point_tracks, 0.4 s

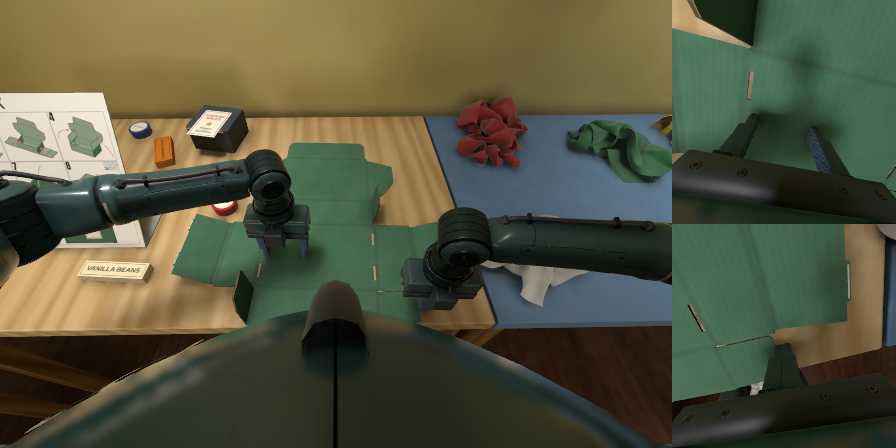R 164 146 540, 0 62 79, 100 3 -3, 0. L -105 54 609, 0 61 79, 100 3 -2, 68. Base. Head 0 52. Camera 527, 0 -62 -79
0: (442.5, 270.3, 0.446)
1: (418.4, 302.2, 0.541)
2: (429.4, 302.6, 0.540)
10: (275.2, 212.0, 0.514)
11: (305.6, 249.7, 0.608)
12: (263.6, 248.4, 0.610)
base: (0.000, 0.000, 0.000)
head: (-0.001, 0.908)

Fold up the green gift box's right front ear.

0: (441.6, 261.1, 0.429)
1: (415.1, 295.8, 0.524)
2: (429.2, 296.3, 0.523)
10: (276.6, 217.7, 0.524)
11: (306.2, 254.5, 0.617)
12: (264.8, 253.1, 0.619)
head: (0.000, 0.906)
